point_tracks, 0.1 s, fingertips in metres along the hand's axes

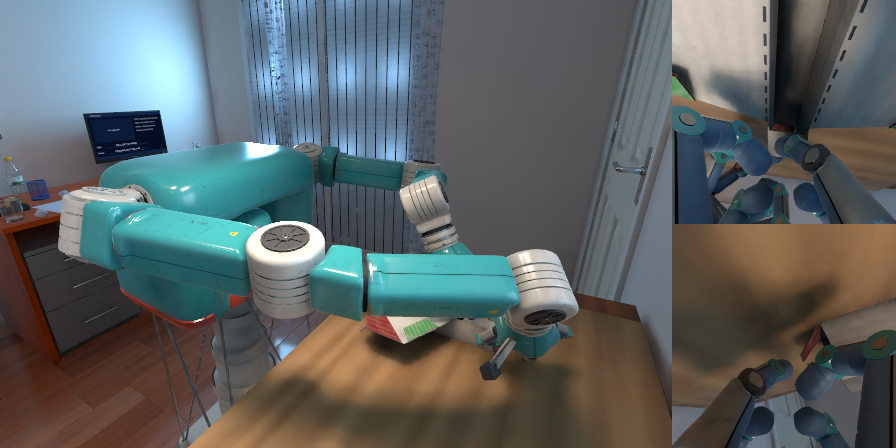R 297 193 557, 33 56 76, 1 -81 59, 6, tips 0 0 123, 20 0 91, 0 19 91, -19 0 91. L 234 156 602, 37 93 -2, -18 10 98, 6, tips 0 0 123, 20 0 91, 0 -20 91, -19 0 91. Base. Camera 1220, -3 -94 -34
0: (526.1, 316.3, 0.466)
1: (521.5, 351.2, 0.549)
2: (516.5, 334.8, 0.564)
3 thumb: (0.000, 0.000, 0.123)
4 index: (0.020, 0.000, 0.091)
5 middle: (0.000, 0.019, 0.091)
6 ring: (-0.019, 0.000, 0.091)
10: (443.2, 248.2, 0.604)
11: (465.0, 311.0, 0.614)
12: (473.4, 313.4, 0.589)
13 thumb: (0.000, 0.000, 0.123)
14 index: (0.020, 0.000, 0.091)
15 middle: (0.000, -0.020, 0.091)
16 ring: (-0.019, 0.000, 0.091)
base: (0.000, 0.000, 0.000)

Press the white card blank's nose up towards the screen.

0: (526.1, 312.9, 0.464)
1: (521.4, 348.3, 0.548)
2: (516.4, 332.0, 0.563)
3 thumb: (0.000, 0.001, 0.123)
4 index: (0.019, 0.000, 0.092)
10: (443.4, 250.6, 0.606)
11: (463.1, 312.8, 0.622)
12: (474.9, 316.3, 0.586)
13 thumb: (0.000, 0.010, 0.128)
15 middle: (0.000, -0.020, 0.092)
